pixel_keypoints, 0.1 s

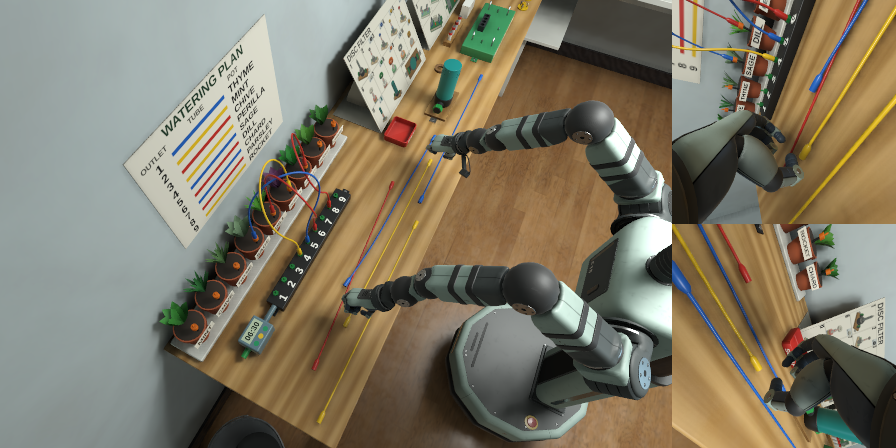R 333 -221 1354, 17 19 97, -89 -39 23, 11, tips 15 23 90, 14 56 92, 6 36 62, -9 34 55. L 53 234 1122, -15 71 69, 89 40 -22, 11, tips 15 -23 90, 14 -56 91, 5 -37 62, -8 -33 56. Base. Camera 1151, -1 -48 -88

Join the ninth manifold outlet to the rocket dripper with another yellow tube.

R598376520602399518591393519t500500500i500500499m500500500r500500500 L521596505516640505509634504t501500500i500500500m500500500r500500500 B500500500
